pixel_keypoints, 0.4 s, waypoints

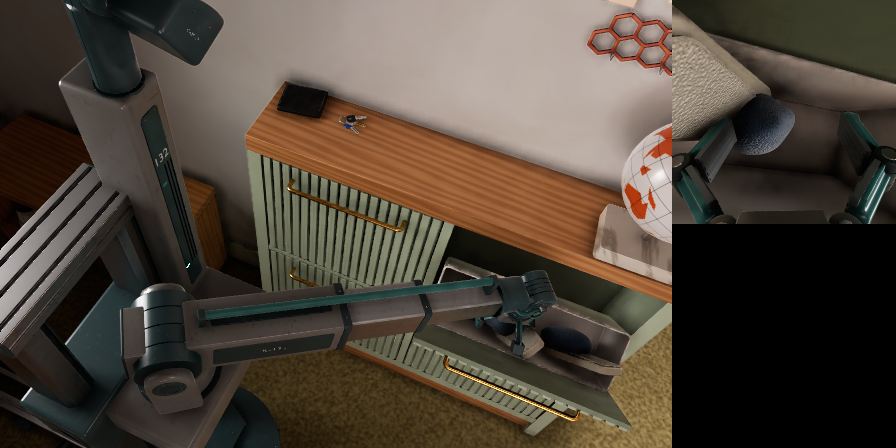R 401 248 1391, -8 47 88, -99 -13 -2, 95. Base. Camera 2031, 5 -58 -81

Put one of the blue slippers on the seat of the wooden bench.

R682624494689654493640647494 B500500500
